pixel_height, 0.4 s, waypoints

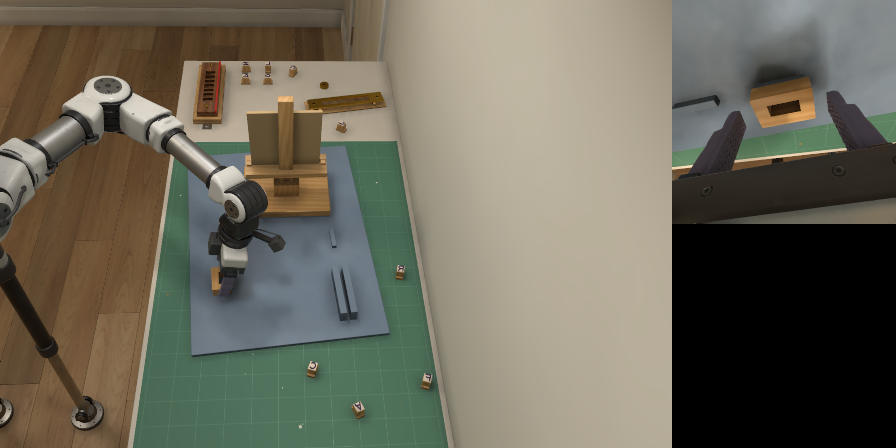R -182 1131 814, -26 97 -4, 16 1 -99, 80. Base. Camera 1182, 4 76 65, 100 -5 0

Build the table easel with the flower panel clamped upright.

R222277034500500500500 B500500500
